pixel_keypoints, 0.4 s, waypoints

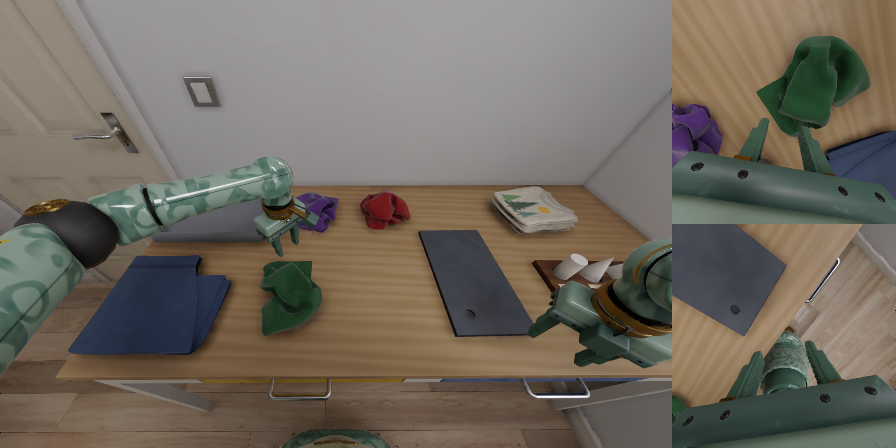R 380 205 396, 0 70 71, 75 47 -46, 57. L -126 56 601, -1 70 71, -67 52 -53, 42. Base. Head 0 46. Camera 598, 0 -70 -72

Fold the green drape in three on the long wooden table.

R780632499 L455477532452536532471517527 B500500500
